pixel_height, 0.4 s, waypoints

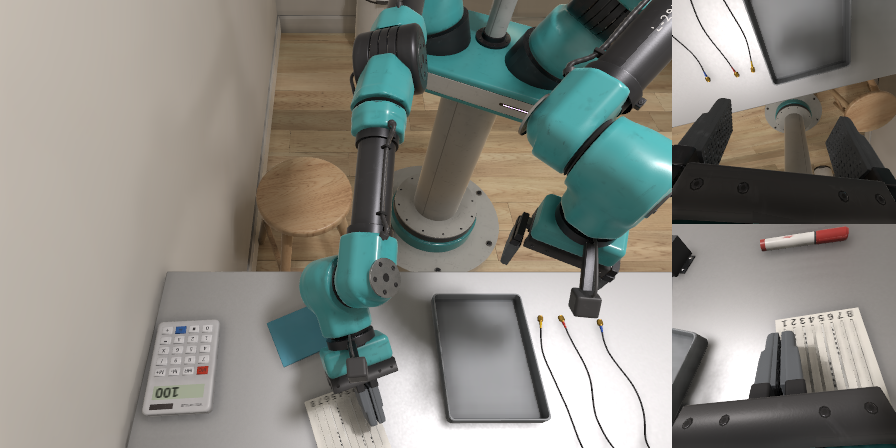R 60 671 119, 29 50 -81, -94 0 -34, 1. L 290 519 277, 0 100 0, -90 0 44, 94. Camera 712, 1 84 55, 100 -1 0

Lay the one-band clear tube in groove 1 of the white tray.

R372414037500501500504 L548263193
